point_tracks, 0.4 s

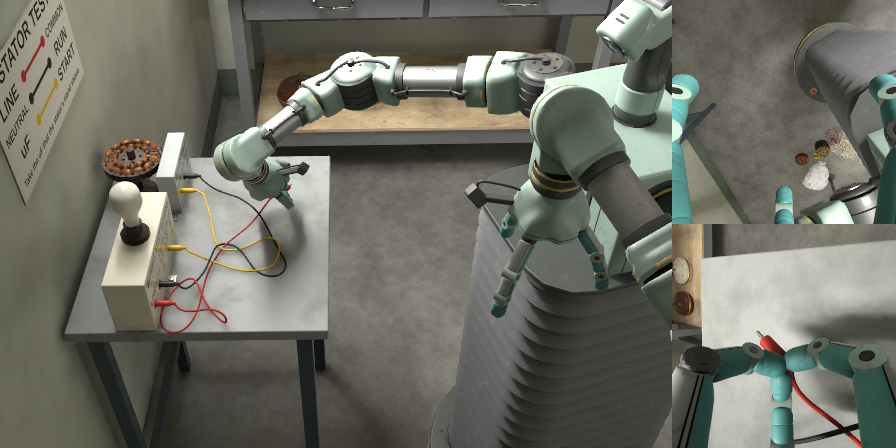R -118 -69 1695, 29 24 93, -39 91 -12, 2, tips 0 -7 130, 10 4 133, -9 3 133. L 259 61 995, 2 73 69, -29 -65 70, 142, tips 0 82 147, 71 -41 147, -71 -41 147. Base. Camera 1160, -2 -73 -69
0: (260.7, 175.2, 1.584)
1: (283.3, 187.0, 1.696)
2: (279.3, 196.1, 1.694)
3: (0.000, -0.007, 0.130)
4: (0.010, 0.004, 0.133)
5: (-0.009, 0.003, 0.133)
10: (550.5, 201.3, 0.913)
11: (506.8, 228.9, 1.052)
12: (565.9, 316.5, 0.939)
13: (0.000, 0.082, 0.147)
14: (0.071, -0.041, 0.147)
15: (-0.071, -0.041, 0.147)
base: (0.000, 0.000, 0.000)

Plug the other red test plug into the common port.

0: (262.4, 161.4, 1.577)
1: (268.1, 170.4, 1.697)
2: (267.6, 179.2, 1.693)
3: (0.000, -0.005, 0.129)
4: (0.002, 0.001, 0.127)
5: (0.000, 0.000, 0.127)
10: (550.9, 201.4, 0.912)
11: (507.0, 228.9, 1.052)
12: (566.0, 316.6, 0.938)
